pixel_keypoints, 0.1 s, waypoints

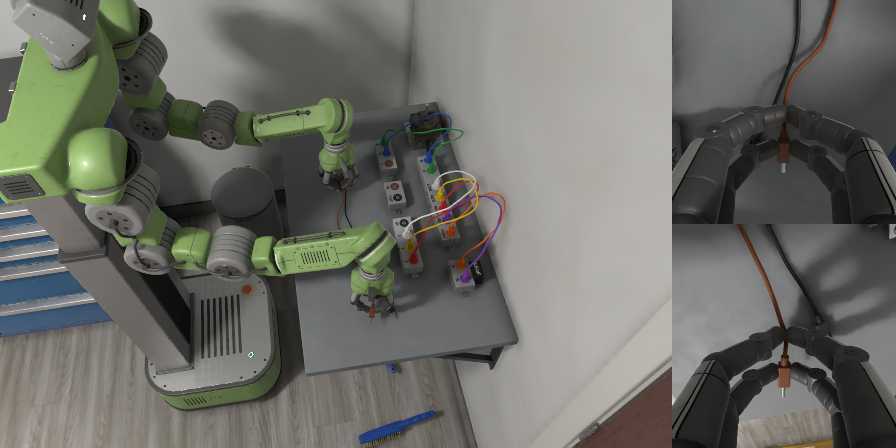R 86 181 1322, 6 56 82, 100 3 -9, 0, tips 18 -6 148, 18 9 148, -18 11 147, -18 -11 146. L 10 -112 1527, 6 56 82, -95 29 -13, 0, tips 18 6 143, 18 -4 142, -18 -11 145, -18 11 145. Base. Camera 1246, -6 -56 -82

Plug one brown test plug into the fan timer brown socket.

R535572498t500526483i500462475m500466478r500534479 L500393496498439496508435497t500484491i500520488m500531482r500469482 B500500500
